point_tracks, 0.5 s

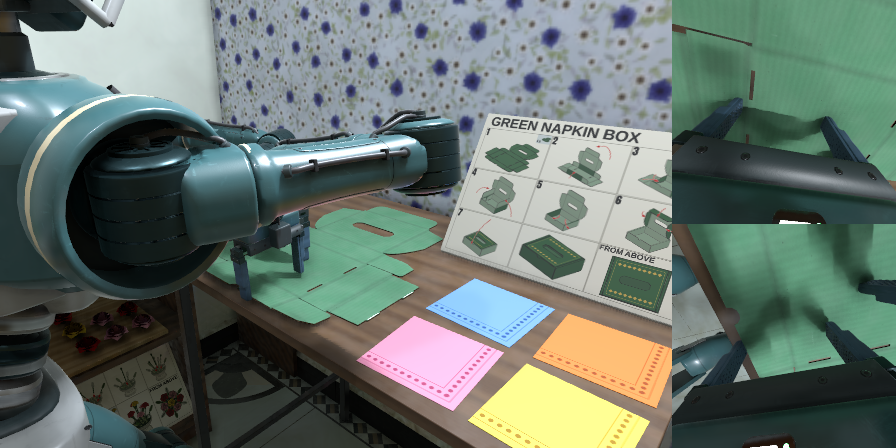R -111 97 853, 5 91 40, 69 -32 65, 110. L -107 46 994, 2 93 38, 71 25 -66, 110. Base. Camera 421, -1 -93 -37
0: (264.8, 215.3, 0.805)
1: (242.4, 292.8, 0.811)
2: (299.3, 263.7, 0.895)
10: (279.6, 190.1, 0.949)
11: (304.3, 254.6, 0.951)
12: (264.3, 236.8, 1.037)
base: (0.000, 0.000, 0.000)

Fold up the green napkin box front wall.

0: (267.1, 211.0, 0.807)
1: (245.7, 288.5, 0.815)
2: (302.2, 259.0, 0.897)
10: (280.1, 198.5, 0.954)
11: (302.4, 263.3, 0.959)
12: (263.3, 242.7, 1.044)
